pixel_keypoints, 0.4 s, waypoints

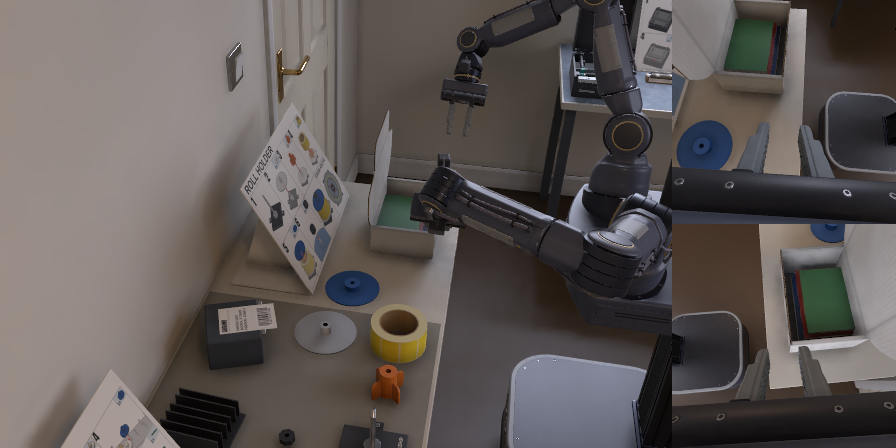R 304 -235 1961, -18 98 -1, -97 -18 16, 30. L 212 -1 1628, 9 26 96, 98 16 -13, 30. Base. Camera 1141, 0 -82 -57

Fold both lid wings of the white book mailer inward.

R628289500629362500609357500 L602474500612501500588495500 B489452496
